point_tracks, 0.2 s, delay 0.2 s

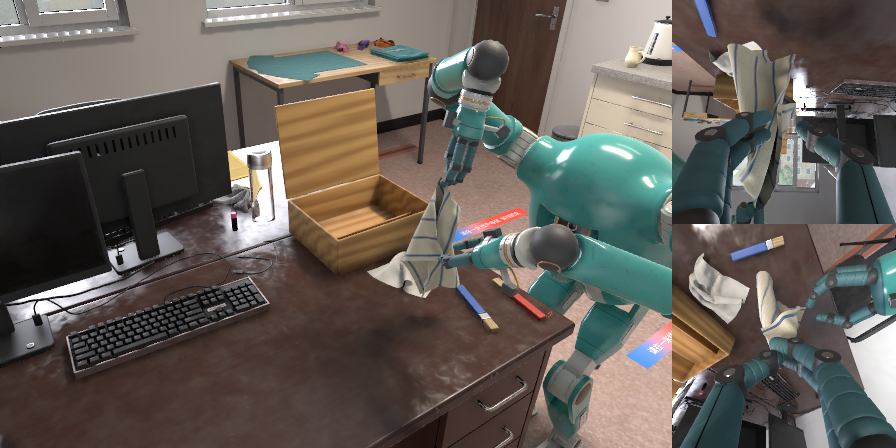R 229 -88 1025, -21 90 38, 8 40 -91, 0, tips 0 -3 143, 12 -7 142, -12 4 146. L 233 63 1012, -48 11 87, -83 27 -49, 26, tips 0 22 145, 12 -22 146, -12 -22 146. Base. Camera 810, 1 -86 -51
0: (467.4, 120.5, 0.980)
1: (447.5, 177.3, 1.034)
2: (450.3, 180.5, 1.016)
3: (0.000, -0.003, 0.143)
4: (0.012, -0.007, 0.142)
5: (-0.012, 0.004, 0.146)
10: (498.2, 250.9, 0.907)
11: (443.9, 258.2, 1.001)
12: (460.7, 251.1, 1.023)
13: (0.000, 0.022, 0.145)
14: (0.012, -0.022, 0.146)
15: (-0.012, -0.022, 0.146)
base: (0.000, 0.000, 0.000)

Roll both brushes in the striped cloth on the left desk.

0: (467.4, 120.4, 0.980)
1: (447.5, 177.3, 1.034)
2: (450.3, 180.5, 1.016)
3: (0.000, 0.019, 0.128)
4: (0.012, -0.019, 0.134)
5: (-0.012, -0.018, 0.134)
10: (490.3, 251.0, 0.916)
11: (439.0, 257.5, 1.012)
12: (452.3, 252.0, 1.029)
13: (0.000, 0.015, 0.143)
14: (0.012, -0.016, 0.145)
15: (-0.012, -0.016, 0.145)
